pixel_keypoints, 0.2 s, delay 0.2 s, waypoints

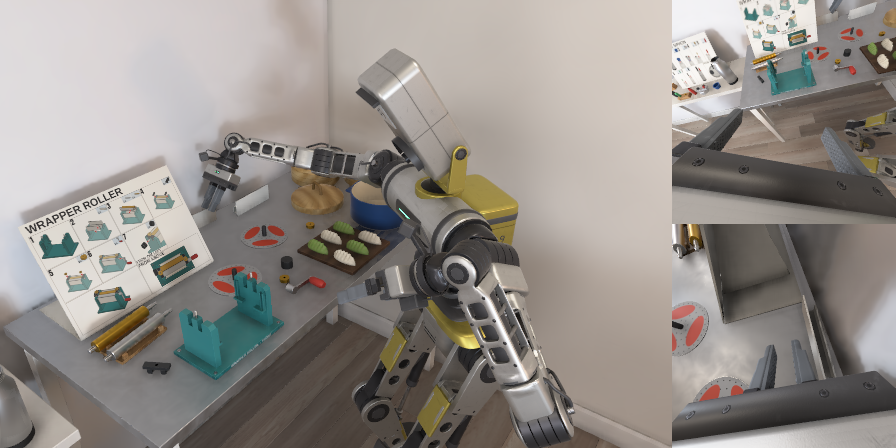R -389 -54 1751, -40 92 0, -76 -33 56, 22. L 57 126 1005, -68 31 67, 71 4 70, 110. Base. Camera 1794, -1 -86 -51

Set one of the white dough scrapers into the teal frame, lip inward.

R388419501377475501369469500 L583580500 B500500500
